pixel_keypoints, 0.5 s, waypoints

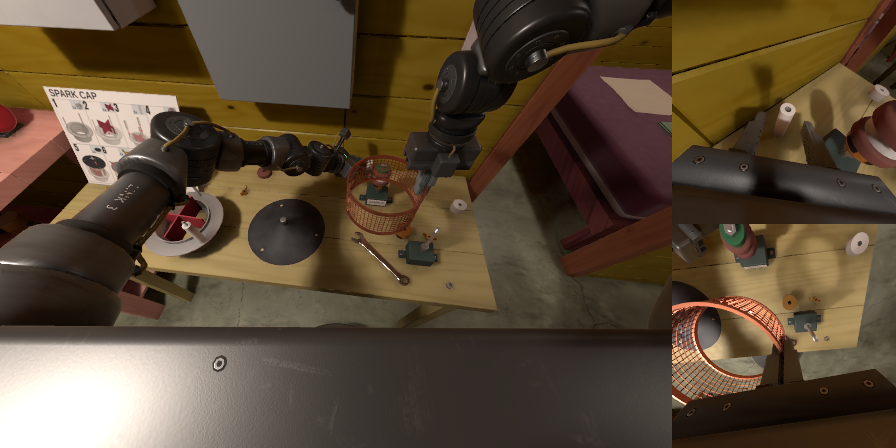R 182 -77 473, 0 52 85, 100 0 0, 3. L 95 -200 766, 73 -9 68, 51 73 -45, 50. Base. Camera 619, 0 -53 -85

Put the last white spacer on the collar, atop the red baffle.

R609373499581445499589444499 L507404515537419514526400513 B500500500
